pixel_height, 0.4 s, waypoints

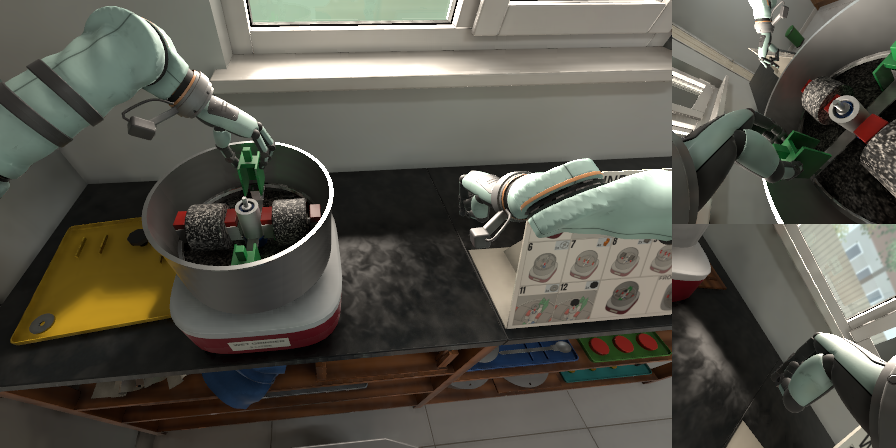R 231 366 356, 11 96 24, -24 -21 95, 0, tips 18 36 68, 15 37 103, 5 36 63. L -144 304 406, -1 99 14, -100 0 -9, 27, tips 12 -20 104, 18 -59 105, 3 -60 105. Base. Camera 564, 1 75 66, 100 -1 0

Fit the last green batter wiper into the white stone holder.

R463209198500500500500t500501500i500502500m500500500 L251173232502499498485t501485496i500510498m500504499 B500500500
